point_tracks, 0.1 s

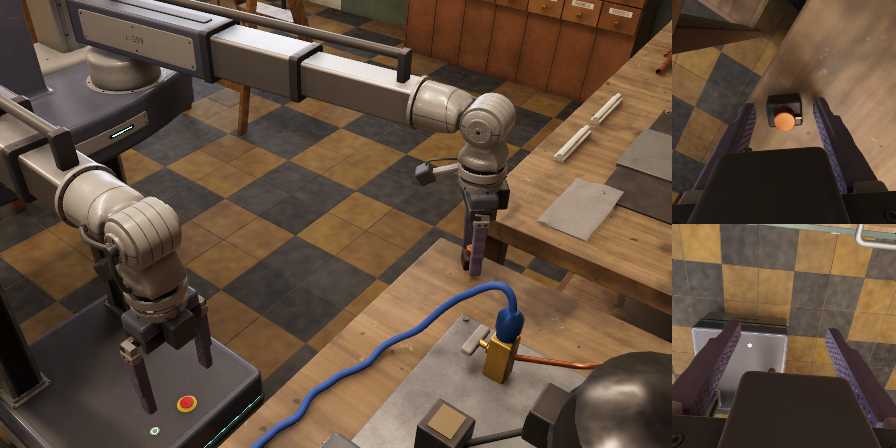R -201 198 785, -1 79 61, -62 47 -62, 80. L 216 49 983, 4 79 61, -1 61 -79, 53. Camera 659, 1 -79 -61
0: (161.3, 312.7, 0.711)
1: (206.3, 355.1, 0.816)
2: (144.6, 404.8, 0.754)
10: (478.2, 191.7, 0.910)
11: (474.7, 269.1, 0.954)
12: (467.0, 239.1, 1.012)

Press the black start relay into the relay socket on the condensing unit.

0: (161.2, 312.7, 0.712)
1: (206.3, 355.1, 0.816)
2: (144.6, 404.9, 0.754)
10: (478.5, 191.6, 0.910)
11: (474.7, 268.1, 0.956)
12: (467.4, 239.6, 1.011)
